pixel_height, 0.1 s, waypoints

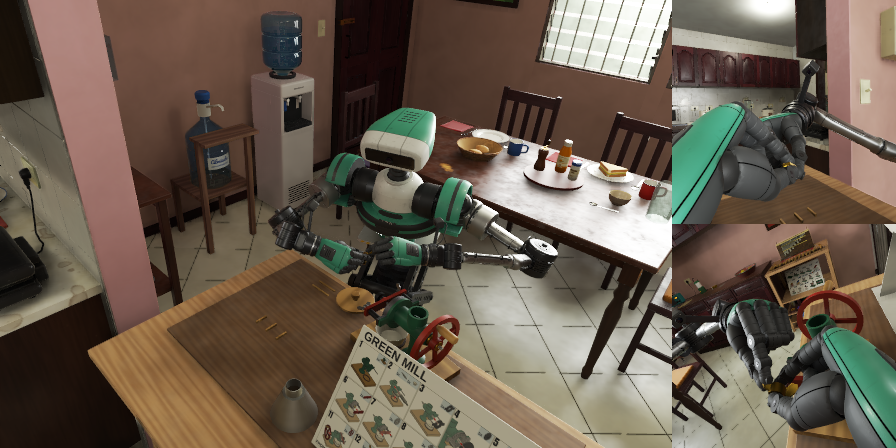R 106 774 1099, 75 46 48, 57 -7 -82, 0, tips 16 36 124, 17 56 126, 7 45 63, -10 43 56, -22 41 51. L 128 760 1104, -81 47 34, 58 68 44, 0, tips 15 -40 124, 16 -53 125, 6 -44 67, -9 -40 59, -21 -40 53. Base. Camera 1026, 2 52 85, 100 -4 0

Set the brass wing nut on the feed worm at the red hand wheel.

R363255252500500500501t500499500i499502500m500500500r499500500l501500500 L371250267500500500501t503479491i504519491m500500498r499499499l500500499 B499500500
